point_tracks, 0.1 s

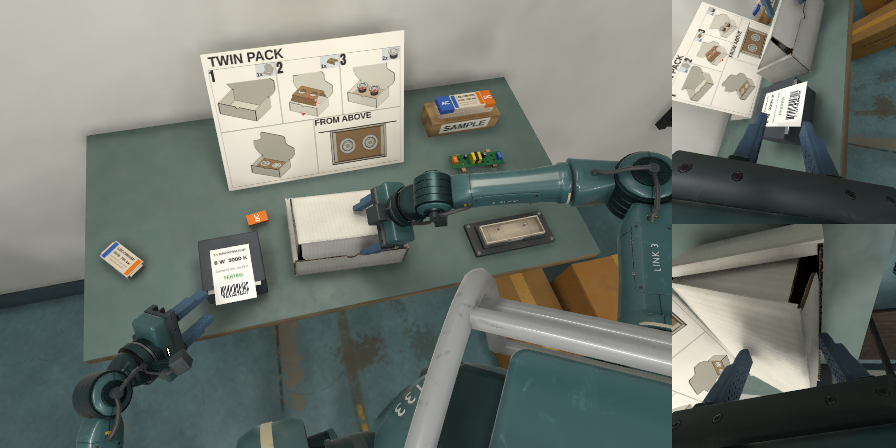R 55 10 946, -50 28 82, 15 96 -24, 80. L -232 147 826, 45 -43 78, 10 89 44, 40. Base. Camera 930, 5 -48 -87
0: (399.2, 209.4, 0.848)
1: (358.4, 204.0, 0.958)
2: (366.9, 252.4, 0.935)
10: (149.5, 352.6, 0.733)
11: (205.5, 321.7, 0.839)
12: (197.8, 293.5, 0.813)
base: (0.000, 0.000, 0.000)

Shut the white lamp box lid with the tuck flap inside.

0: (398.1, 206.6, 0.851)
1: (358.0, 206.0, 0.965)
2: (368.1, 257.9, 0.926)
10: (149.8, 351.4, 0.734)
11: (205.8, 321.2, 0.841)
12: (198.2, 292.9, 0.815)
